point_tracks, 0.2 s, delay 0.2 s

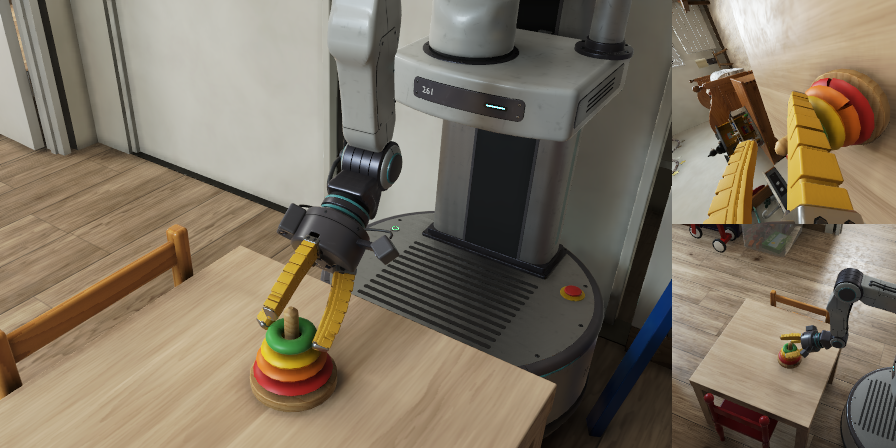R -60 123 799, -44 83 -34, 27 49 83, 69. Camera 1067, 0 -85 -52
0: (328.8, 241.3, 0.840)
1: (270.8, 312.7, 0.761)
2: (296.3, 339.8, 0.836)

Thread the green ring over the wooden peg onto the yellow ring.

0: (329.0, 244.2, 0.842)
1: (266.3, 310.5, 0.751)
2: (300.2, 346.6, 0.850)
